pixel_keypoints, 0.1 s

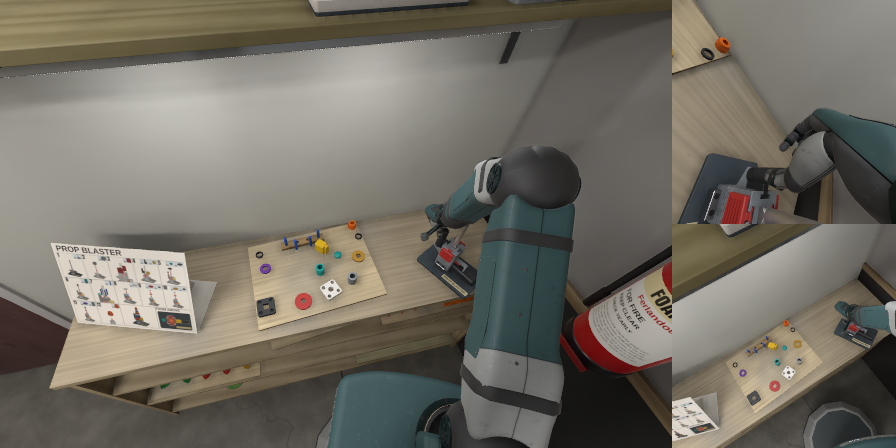R 331 17 965, 32 58 75, -20 -73 65, 20, tips 15 22 124, 15 71 125, 7 43 74. Base. Head 11 51. Camera 927, 0 -63 -78

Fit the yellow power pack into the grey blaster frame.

R593473501598515500592498506t500496500i500503500m500500500 B500500500
